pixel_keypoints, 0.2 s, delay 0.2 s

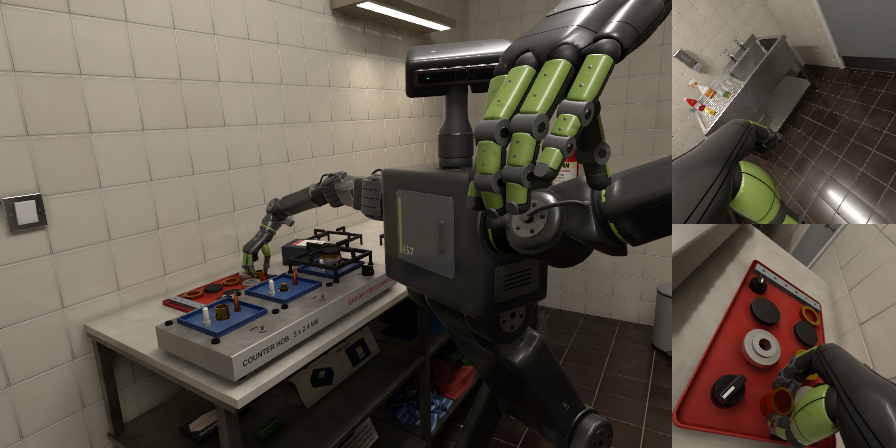R -259 162 1496, 7 97 22, -79 19 -58, 24, tips 14 26 125, 24 65 126, 6 66 125, -10 40 60, -21 40 54. L 148 -29 313, 6 98 21, 88 -15 44, 96, tips 15 12 123, 21 -106 124, 4 -106 125, -13 -107 122, -28 -104 102. Base. Camera 1350, -6 -98 -21

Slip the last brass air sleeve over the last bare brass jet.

R418505492426556489418559494t501514497i499493498m500495499r500501497l500501497 L715164500759425500648453500 B500500500
